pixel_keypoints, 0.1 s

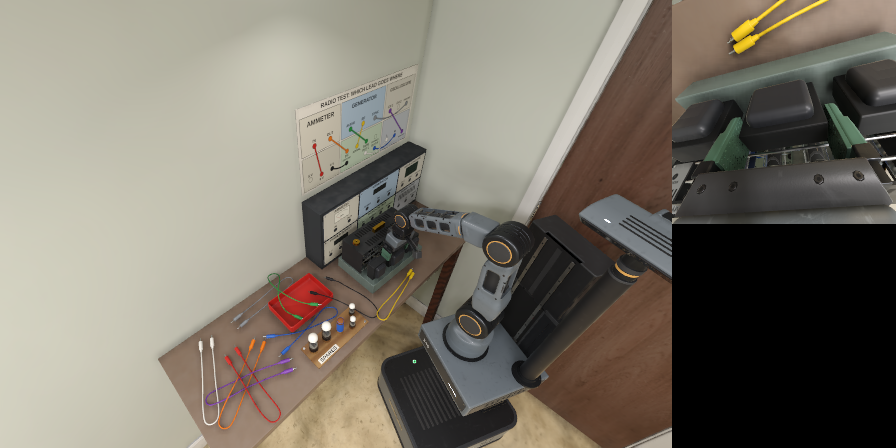R 225 98 1251, -9 66 75, -77 43 -47, 86. Base. Camera 1039, 1 -73 -68

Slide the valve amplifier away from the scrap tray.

R570500503570522500553537509 B500500499
